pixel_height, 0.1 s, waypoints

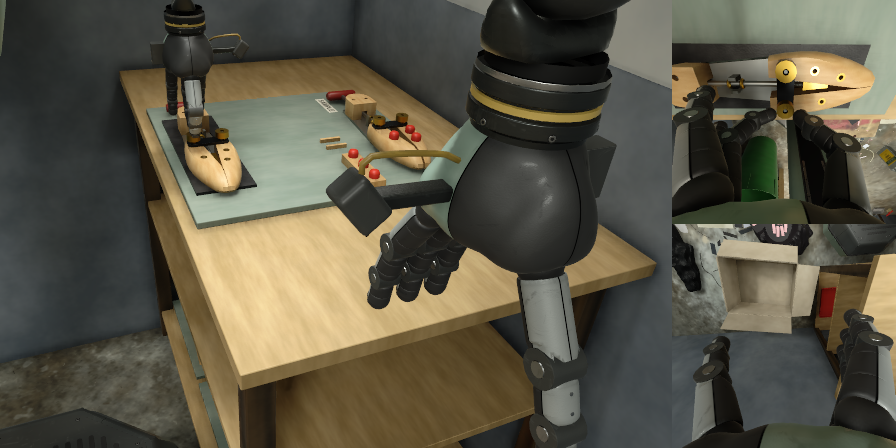R 96 248 260, 0 100 0, -41 0 91, 126, tips 0 -75 145, 23 74 147, 0 74 147, -23 74 147. L -211 384 905, 1 100 -1, 34 -1 -94, 18, tips 0 20 144, 23 -82 144, 0 -16 146, -23 -78 145. Base. Camera 467, 3 53 85, 100 -6 0

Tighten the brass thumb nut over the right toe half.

R470350220500500500500 L191112101500500500511t500505500i500490494m500493500r500488494 B500500500
